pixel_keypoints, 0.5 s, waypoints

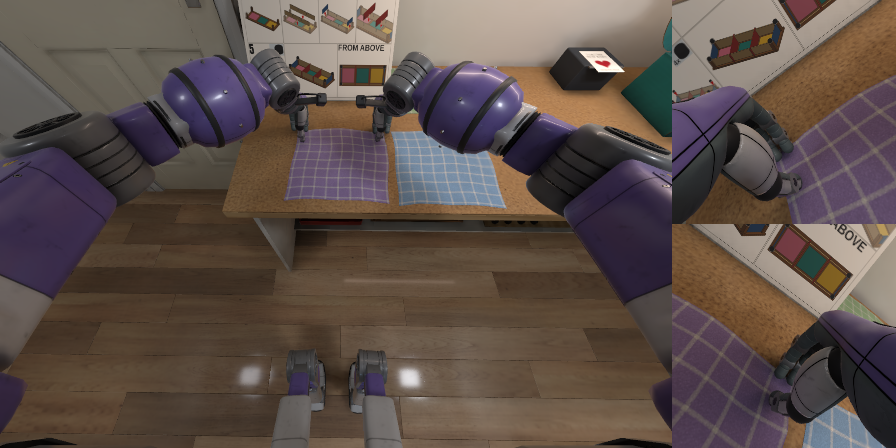R 115 -248 617, 0 47 88, 2 -88 47, 15, tips 16 35 123, 21 64 125, 4 66 125, -12 63 122. L -92 -253 618, 0 48 88, -1 88 -48, 23, tips 15 -28 125, 21 -67 126, 4 -65 125, -12 -66 122. Base. Head 0 62. Camera 443, 0 -47 -88

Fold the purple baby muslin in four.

R549301500541374496540358503t499496501i500500501m500499501r500500500 L459299503465370505467357499t500499500i500504499m500499500r500502500 B500500500
